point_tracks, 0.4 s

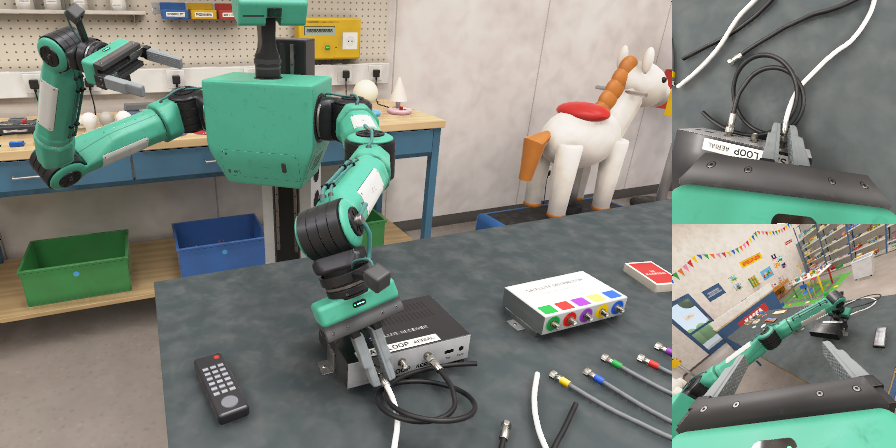R -332 -277 921, 94 30 -18, -34 63 -70, 110. L 60 203 673, 33 94 8, -91 34 -23, 12. Camera 492, 1 -92 -40
0: (102.3, 58.9, 0.943)
1: (176.5, 60.4, 0.966)
2: (135.2, 89.9, 0.876)
10: (349.9, 290.3, 0.664)
11: (368.8, 376.7, 0.670)
12: (389.5, 367.2, 0.677)

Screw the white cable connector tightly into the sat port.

0: (102.3, 58.9, 0.943)
1: (176.5, 60.3, 0.966)
2: (135.1, 89.8, 0.876)
10: (344.5, 291.5, 0.663)
11: (369.5, 376.1, 0.669)
12: (387.2, 366.9, 0.675)
